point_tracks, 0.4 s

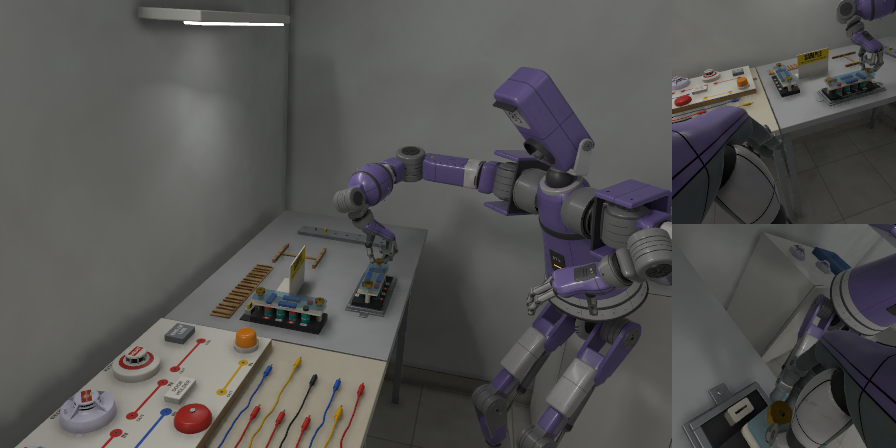R 131 105 1685, -3 93 36, 98 -4 20, 20, tips 14 28 124, 24 63 126, 6 64 125, -10 40 65. L 459 165 1126, 6 71 70, 97 13 -21, 96, tips 15 12 123, 21 -106 124, 4 -106 125, -13 -107 122. Base. Camera 1582, 5 -94 -35
0: (380.7, 220.7, 1.642)
1: (371.8, 258.1, 1.681)
2: (384.6, 257.4, 1.689)
3: (0.014, 0.028, 0.124)
4: (0.024, 0.063, 0.126)
5: (0.006, 0.064, 0.125)
6: (-0.010, 0.040, 0.065)
10: (576.4, 265.6, 1.042)
11: (592.3, 309.5, 1.113)
12: (531.8, 300.0, 1.138)
13: (0.015, 0.012, 0.123)
14: (0.021, -0.106, 0.124)
15: (0.004, -0.106, 0.125)
16: (-0.013, -0.107, 0.122)
base: (0.000, 0.000, 0.000)

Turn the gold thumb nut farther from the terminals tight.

0: (380.7, 220.5, 1.644)
1: (375.4, 256.8, 1.692)
2: (381.6, 258.8, 1.679)
3: (0.017, 0.044, 0.120)
4: (0.022, 0.055, 0.123)
5: (0.006, 0.056, 0.123)
6: (-0.010, 0.041, 0.060)
10: (576.7, 265.2, 1.041)
11: (592.6, 309.2, 1.113)
12: (532.1, 299.6, 1.138)
